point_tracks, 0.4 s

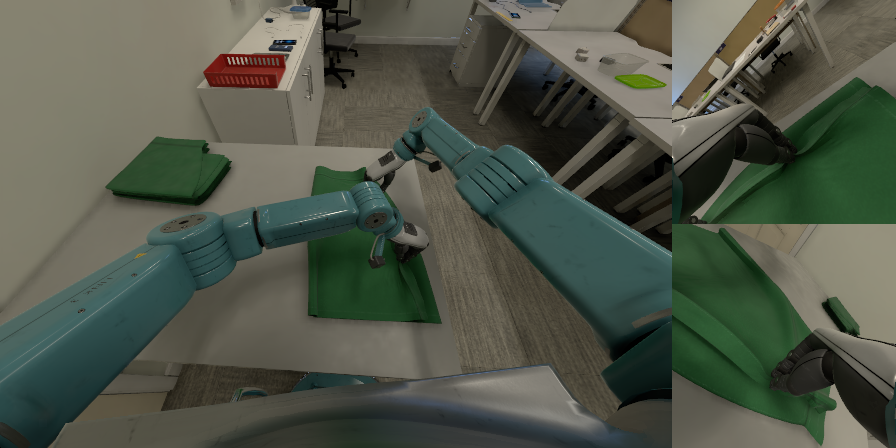R 121 -93 679, 0 58 81, -98 14 -10, 0, tips 15 37 126, 22 50 126, 5 51 127. L 164 83 554, 0 59 81, -99 13 -9, 0, tips 13 -43 125, 22 -48 125, 4 -48 126. Base. Head -6 54. Camera 522, 0 -58 -81
0: (381.6, 160.3, 0.581)
1: (378.1, 192.0, 0.680)
2: (371.7, 192.9, 0.678)
3: (0.015, 0.037, 0.126)
4: (0.022, 0.050, 0.126)
5: (0.005, 0.051, 0.127)
10: (415.3, 229.0, 0.457)
11: (397.4, 257.0, 0.553)
12: (405.1, 255.9, 0.555)
13: (0.013, -0.043, 0.125)
14: (0.022, -0.048, 0.125)
15: (0.004, -0.048, 0.126)
base: (0.000, 0.000, 0.000)
head: (-0.100, 0.948)

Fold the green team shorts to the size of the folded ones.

0: (383.9, 160.6, 0.582)
1: (380.1, 192.2, 0.680)
2: (373.7, 193.0, 0.678)
3: (0.021, 0.082, 0.100)
4: (0.017, 0.022, 0.110)
5: (0.006, 0.034, 0.117)
10: (418.3, 229.0, 0.457)
11: (399.9, 257.0, 0.553)
12: (407.7, 255.8, 0.555)
13: (0.021, -0.087, 0.101)
14: (0.017, -0.021, 0.109)
15: (0.006, -0.033, 0.117)
